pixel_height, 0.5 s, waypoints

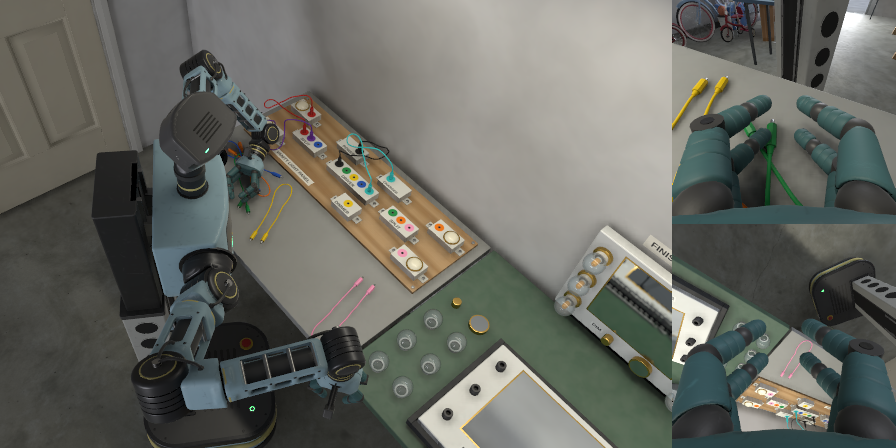R 89 1197 517, 3 99 13, -97 0 24, 31, tips 19 -24 131, 19 24 131, -19 24 131, -19 -24 131. L -196 1466 1240, -33 32 -89, -94 0 35, 22, tips 19 19 131, 19 -19 131, -19 -21 131, -19 18 131. Base. Camera 1500, 6 79 61, 100 -7 0

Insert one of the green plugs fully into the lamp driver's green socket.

R336387303500500500501t500500500i500501500m500500500r500500500 L232193030500500500500t500500500i500500500m500505499r500501500 B500500500
